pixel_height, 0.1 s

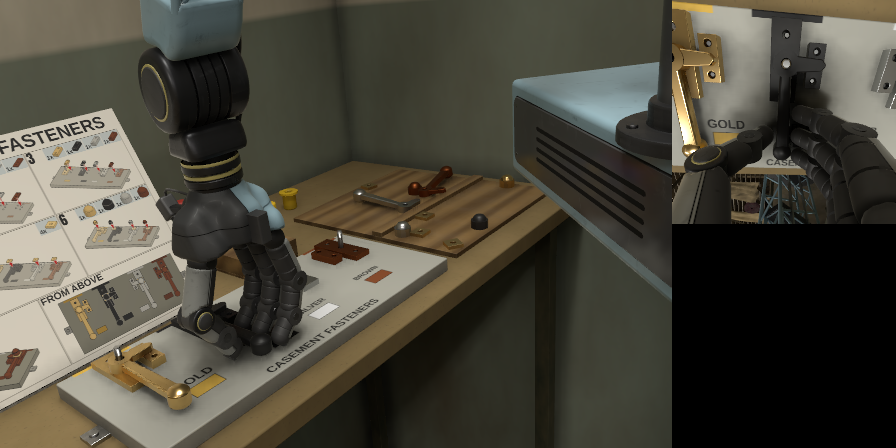R -140 357 638, 2 100 3, 65 -4 76, 21, tips 0 -25 175, 30 18 178, 0 19 179, -30 21 178. Base. Camera 401, -4 35 93, 99 11 0

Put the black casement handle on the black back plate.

R245310066500500500515t500492500i500509499m500509499r500506499 B500500500
